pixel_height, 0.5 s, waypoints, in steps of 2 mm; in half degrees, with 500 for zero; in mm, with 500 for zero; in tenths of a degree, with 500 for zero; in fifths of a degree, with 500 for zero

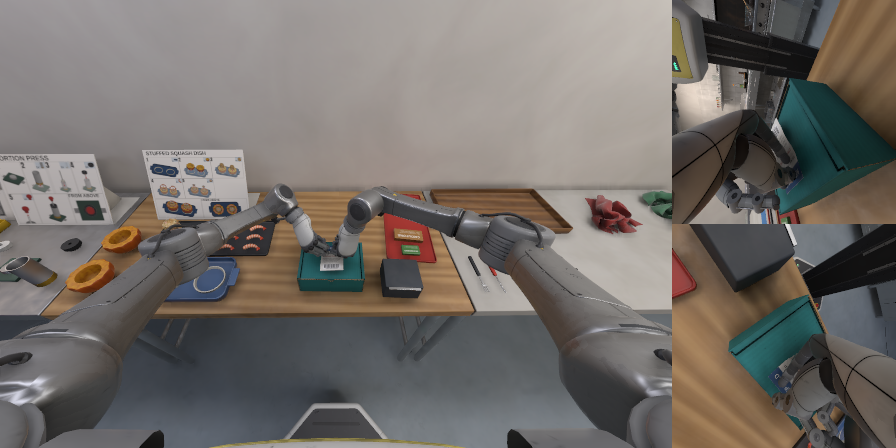R 6 617 502, -42 67 61, -1 67 -74, 3, tips 16 36 134, 17 64 135, 7 47 80, -11 43 72. L -37 626 482, 67 73 13, -17 -3 99, 1, tips 16 -38 134, 17 -62 135, 7 -47 80, -11 -44 72. Base. Head 0 46. Camera 1623, 0 72 70, 100 0 0

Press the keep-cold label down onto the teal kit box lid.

R337250500500500500501t500500500i500503501m500500499r500500500 L324250495499500501499t500499500i500502500m500501499r500500500 B500500500 E500500
